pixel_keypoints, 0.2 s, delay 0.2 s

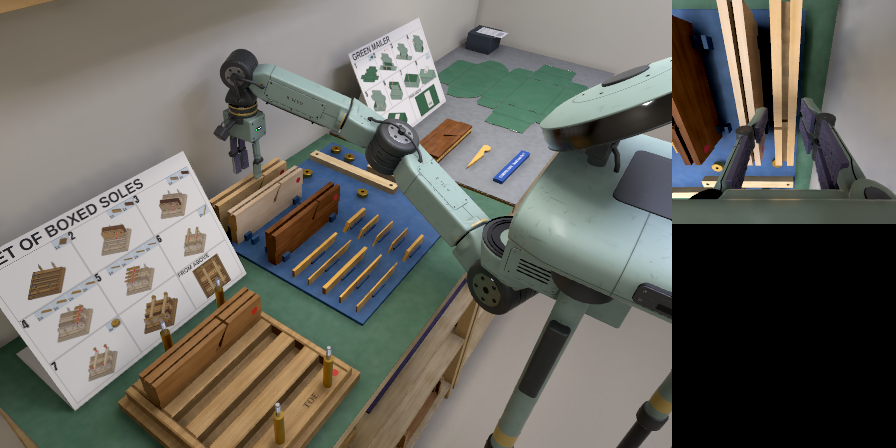R -210 -137 1241, -3 77 64, -81 -39 43, 42. Base. Camera 831, 3 -77 -64

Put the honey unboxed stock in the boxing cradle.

R408354505422426505403413505
